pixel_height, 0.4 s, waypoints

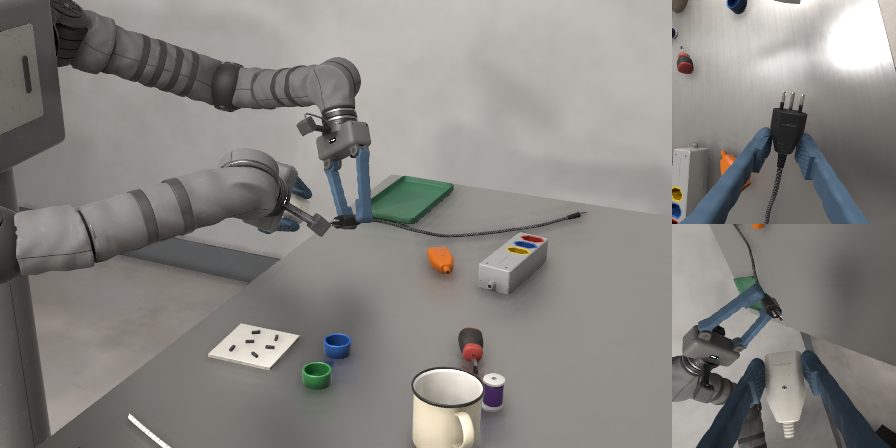R -70 547 1410, 21 47 86, -36 85 -38, 39. L 31 607 1515, 15 81 -56, -62 52 59, 26. Camera 689, 0 38 93, 100 1 0

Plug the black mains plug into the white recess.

R305197147512501506490 L356211088459491492474
